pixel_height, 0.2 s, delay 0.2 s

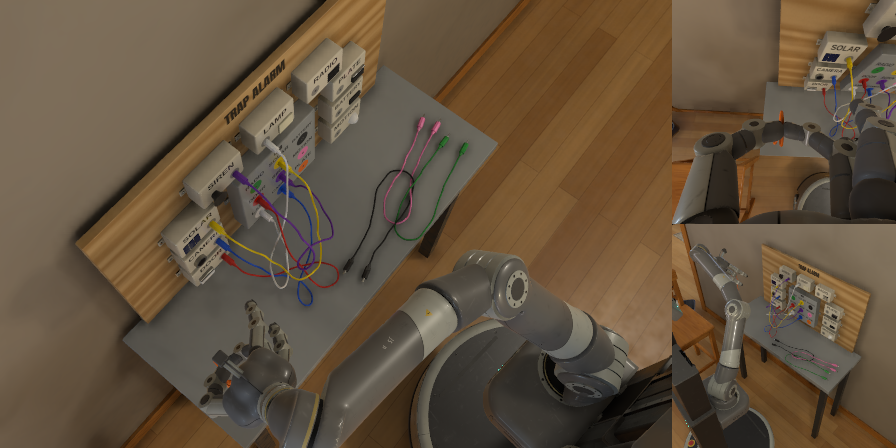R -146 1126 221, -51 74 44, 63 -3 78, 0, tips 0 -12 158, 30 94 177, 0 7 161, -30 94 176. Base. Camera 1490, 2 92 38, 100 -3 0

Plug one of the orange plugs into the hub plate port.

R225364364t500508495i500500500m500486491r500500500 B500500500
